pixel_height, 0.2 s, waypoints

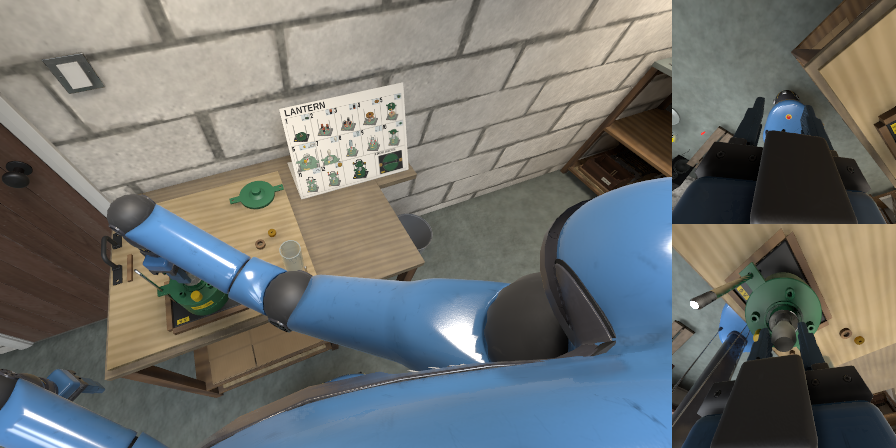R -356 647 305, 0 100 0, 4 0 100, 39. L -538 733 38, -8 100 3, 52 1 85, 54. Base. Camera 815, 0 83 56, 100 0 0

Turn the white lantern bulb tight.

R186269168500500500490 L082401082 B500500500
